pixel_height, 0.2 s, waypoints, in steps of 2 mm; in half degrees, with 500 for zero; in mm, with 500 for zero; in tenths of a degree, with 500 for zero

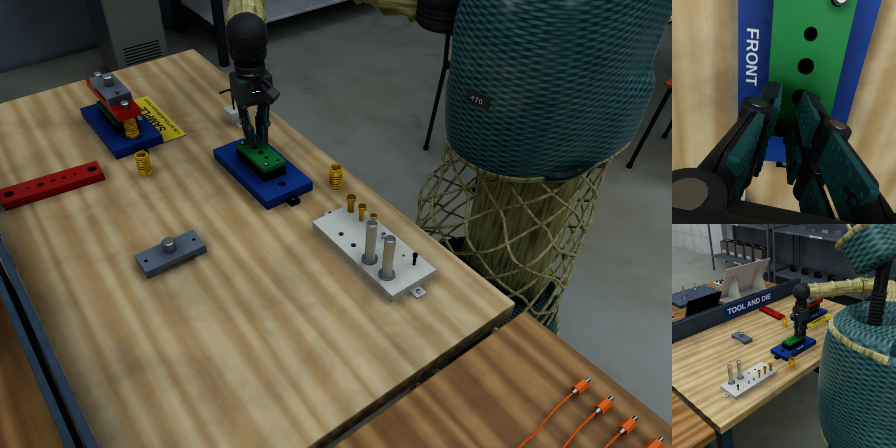R -175 724 1115, -1 100 -1, -90 -1 -44, 16. Base. Camera 1632, 1 67 74, 100 -1 0

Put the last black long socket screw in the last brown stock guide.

R259126465500500500500 B500500500
